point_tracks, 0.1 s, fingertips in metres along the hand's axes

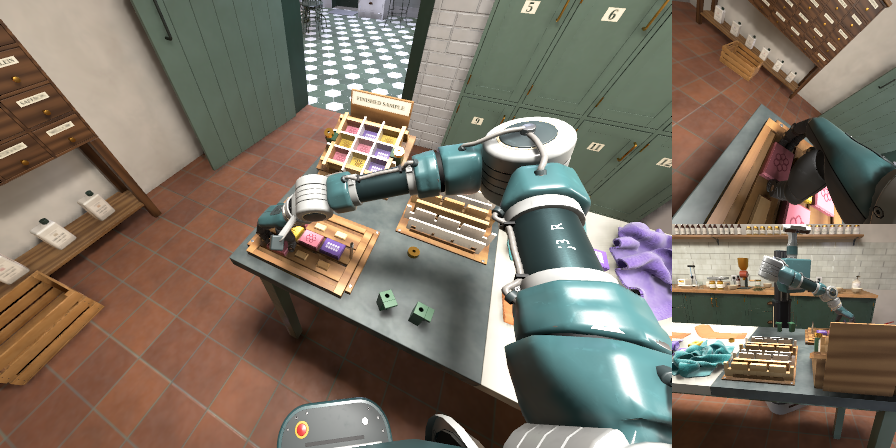R -144 47 631, -2 62 78, -90 -36 26, 49, tips 16 13 124, 23 77 125, 7 77 125, -9 40 63, -19 35 59. Base. Camera 555, 0 -63 -78
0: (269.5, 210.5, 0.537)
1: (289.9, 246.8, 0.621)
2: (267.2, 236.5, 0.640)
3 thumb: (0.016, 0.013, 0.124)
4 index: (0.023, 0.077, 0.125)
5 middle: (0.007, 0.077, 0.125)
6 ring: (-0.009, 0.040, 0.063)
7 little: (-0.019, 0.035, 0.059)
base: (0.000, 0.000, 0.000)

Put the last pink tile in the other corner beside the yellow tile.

0: (269.5, 210.7, 0.537)
1: (287.5, 245.8, 0.624)
2: (269.6, 237.7, 0.638)
3 thumb: (0.016, 0.017, 0.124)
4 index: (0.023, 0.075, 0.124)
5 middle: (0.007, 0.075, 0.124)
6 ring: (-0.010, 0.040, 0.063)
7 little: (-0.019, 0.035, 0.058)
